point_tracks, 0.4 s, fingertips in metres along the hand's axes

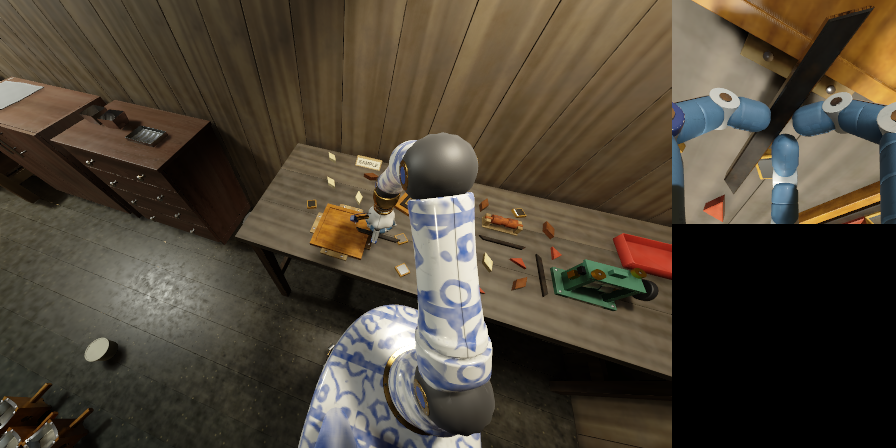R 147 34 850, 1 56 83, 34 -78 52, 15, tips 0 -18 133, 12 8 132, -12 8 132. Base. Camera 1583, 0 -56 -83
0: (380.5, 212.7, 0.750)
1: (374.3, 236.4, 0.841)
2: (376.7, 228.6, 0.859)
3 thumb: (0.000, -0.018, 0.133)
4 index: (0.012, 0.008, 0.132)
5 middle: (-0.012, 0.008, 0.132)
base: (0.000, 0.000, 0.000)

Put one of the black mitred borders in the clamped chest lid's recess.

0: (352.8, 194.6, 0.796)
1: (349.7, 218.4, 0.887)
2: (352.1, 211.9, 0.904)
3 thumb: (0.000, -0.016, 0.131)
4 index: (0.011, 0.007, 0.131)
5 middle: (-0.011, 0.007, 0.131)
